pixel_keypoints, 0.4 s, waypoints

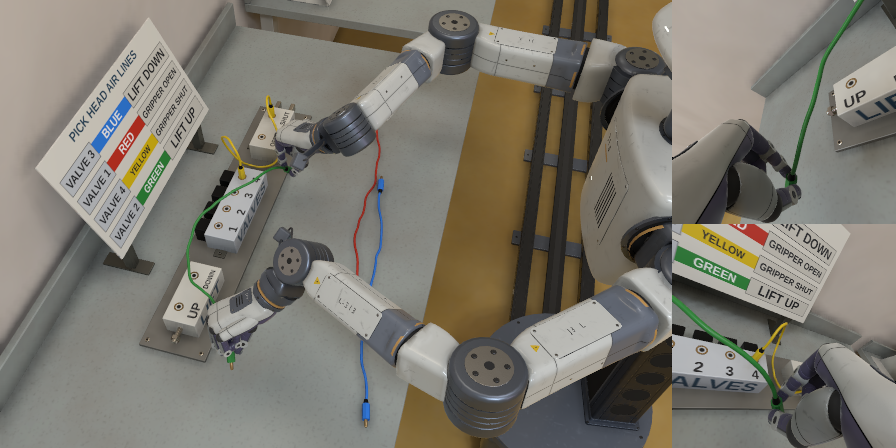R -93 -112 1320, -16 55 82, -72 -64 29, 2, tips 15 35 124, 15 59 126, 7 45 64, -10 43 57, -22 42 52. L -174 206 1106, -11 79 60, 98 -2 20, 2, tips 17 -36 125, 16 -60 126, 6 -45 63, -10 -43 56, -21 -42 52. Base. Camera 1099, -1 -61 -79

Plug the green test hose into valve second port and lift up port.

R452354501439425491435418491t501509498i501491497m500500500r499501499l501499499 L384598483388654504378657503t499491497i501510497m500500500r500500500l500500500 B500500500
